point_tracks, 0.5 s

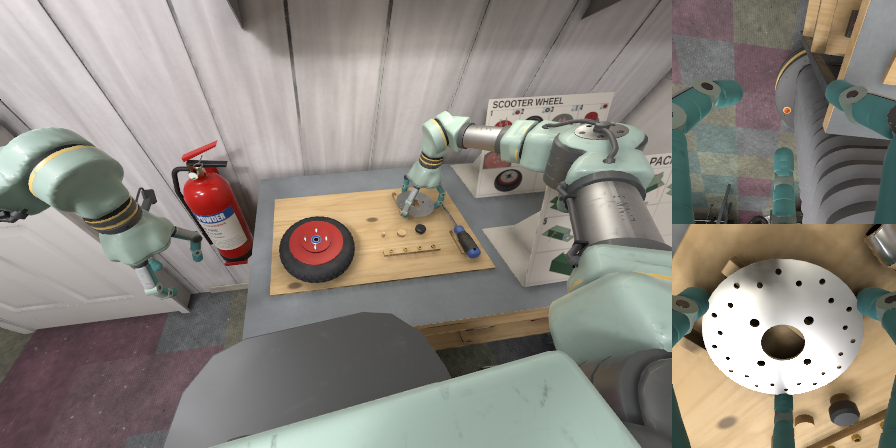R 255 -70 752, 0 65 76, 35 72 -61, 115, tips 0 -66 147, 56 32 147, -57 32 147. L -315 90 457, 0 64 76, 70 -54 46, 70, tips 0 43 147, 37 -21 147, -37 -21 147. Base. Head -13 49. Camera 555, 0 -65 -76
0: (425.5, 170.7, 0.660)
1: (403.6, 188.0, 0.793)
2: (426.9, 215.8, 0.711)
3: (0.000, -0.066, 0.147)
4: (0.056, 0.032, 0.147)
5: (-0.057, 0.032, 0.147)
10: (133.1, 231.0, 0.365)
11: (195.9, 255.1, 0.477)
12: (149.0, 284.3, 0.436)
13: (0.000, 0.043, 0.147)
14: (0.037, -0.021, 0.147)
15: (-0.037, -0.021, 0.147)
base: (0.000, 0.000, 0.000)
head: (-0.220, 0.861)

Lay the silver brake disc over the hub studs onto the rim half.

0: (431.0, 155.0, 0.621)
1: (408.4, 177.4, 0.750)
2: (430.4, 202.4, 0.676)
3: (0.000, -0.058, 0.148)
4: (0.046, 0.026, 0.148)
5: (-0.046, 0.027, 0.148)
10: (133.0, 231.0, 0.365)
11: (196.0, 255.1, 0.477)
12: (149.0, 284.4, 0.436)
